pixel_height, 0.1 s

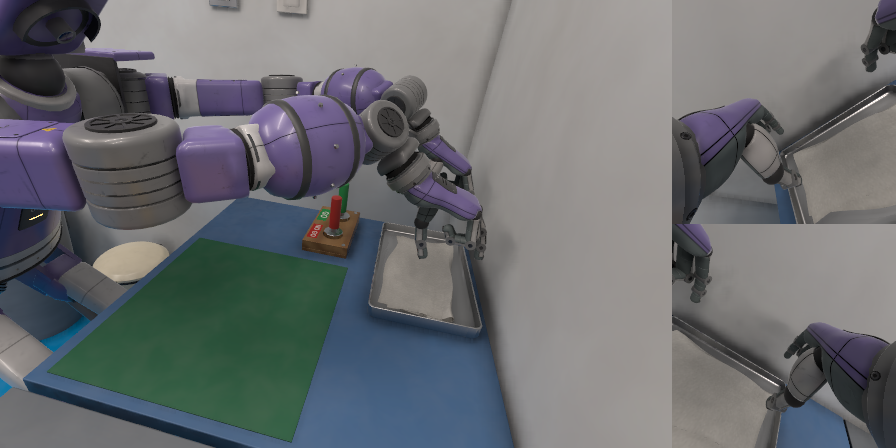R 206 280 448, 20 98 -4, 96 -21 -21, 46, tips 15 5 125, 15 89 126, 6 43 74, -10 40 66. L 244 280 625, 6 100 -1, -98 6 21, 47, tips 14 -5 124, 15 -90 126, 7 -44 74, -10 -40 66. Base. Camera 397, 4 48 87, 100 -9 0

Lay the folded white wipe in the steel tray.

R426231144501500509523t500482498i500516497m500500499r500500500 L424188144501500503522t501517499i501484498m500500500r500500501 B500500500
